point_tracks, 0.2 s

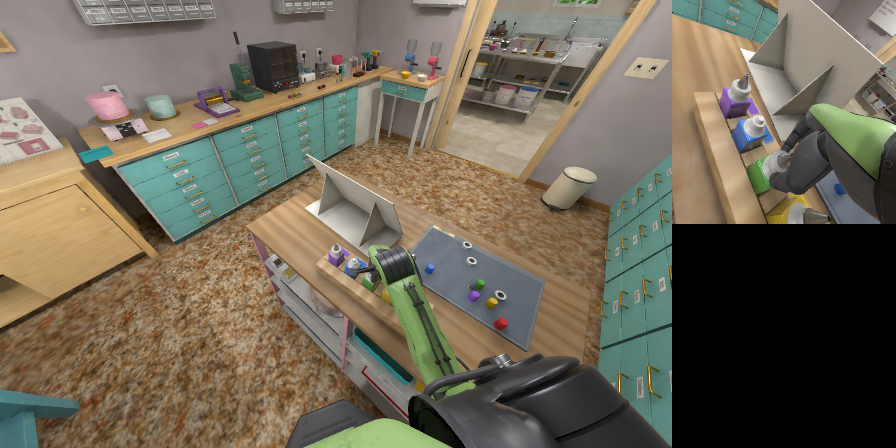R 113 147 685, 0 70 72, 6 -72 69, 18, tips 15 24 125, 15 68 126, 7 45 69, -11 42 61. Base. Head -17 46. Camera 709, 0 -70 -72
0: (377.2, 246.6, 0.599)
1: (372.2, 276.5, 0.672)
2: (371.5, 265.7, 0.698)
3: (0.015, 0.024, 0.125)
4: (0.015, 0.068, 0.126)
5: (0.007, 0.045, 0.069)
6: (-0.011, 0.042, 0.061)
base: (0.000, 0.000, 0.000)
head: (-0.301, 0.801)

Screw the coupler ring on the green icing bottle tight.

0: (377.2, 246.5, 0.598)
1: (372.2, 277.1, 0.670)
2: (371.5, 265.0, 0.699)
3: (0.012, 0.020, 0.125)
4: (0.017, 0.072, 0.126)
5: (0.007, 0.045, 0.068)
6: (-0.011, 0.042, 0.062)
